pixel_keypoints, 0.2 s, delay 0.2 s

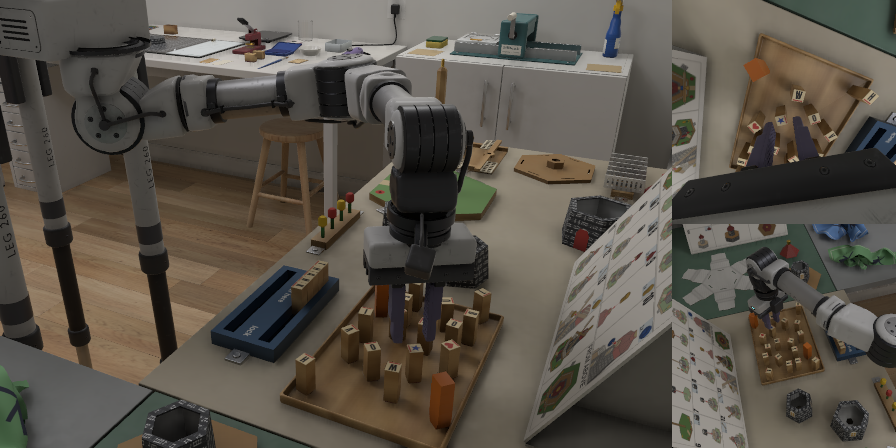R 87 118 725, -1 90 44, -99 4 -10, 26. Camera 495, 0 -90 -43

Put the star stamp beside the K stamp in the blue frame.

R586522497599662497560666496
